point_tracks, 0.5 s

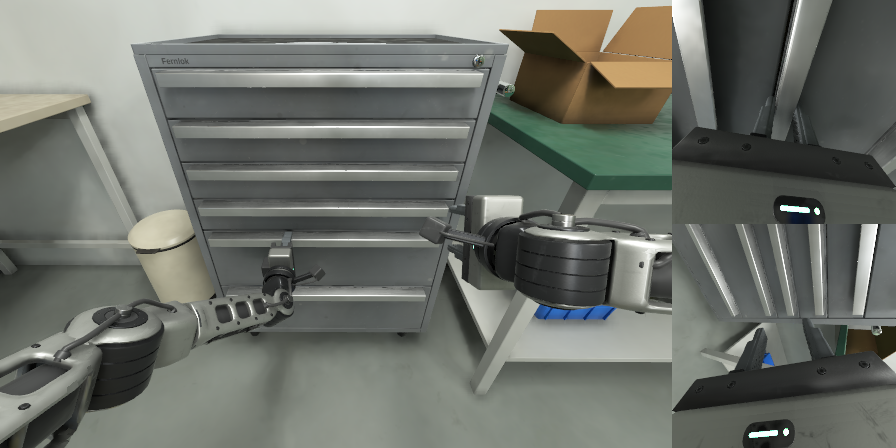R 190 9 456, 0 -13 99, 0 -99 -13, 51. L -121 44 744, 0 -57 82, 0 82 57, 24. Base. Head 0 35. Camera 638, 0 -82 -57
0: (499.8, 243.6, 0.337)
1: (455.5, 250.6, 0.461)
2: (457.8, 205.9, 0.452)
10: (280.4, 274.0, 0.645)
11: (288.3, 246.9, 0.756)
12: (286.7, 233.5, 0.731)
base: (0.000, 0.000, 0.000)
head: (-0.001, 0.609)

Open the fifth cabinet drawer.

0: (499.8, 243.6, 0.337)
1: (455.6, 250.6, 0.461)
2: (457.8, 205.9, 0.452)
10: (280.0, 276.5, 0.641)
11: (287.9, 247.6, 0.749)
12: (286.6, 237.2, 0.730)
head: (0.000, 0.611)
